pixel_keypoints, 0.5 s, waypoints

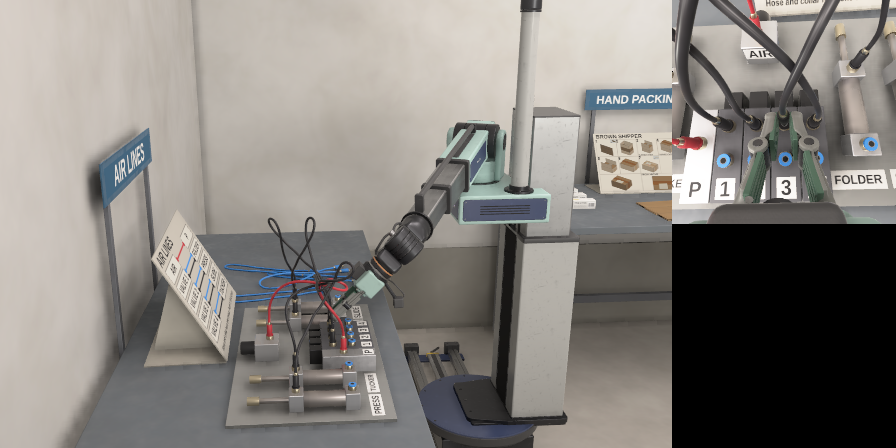R 1 210 1662, -70 70 16, -6 -28 96, 11. Base. Camera 1591, -1 -96 -28

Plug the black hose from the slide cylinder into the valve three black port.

R536583501500637504499631498 B500500500
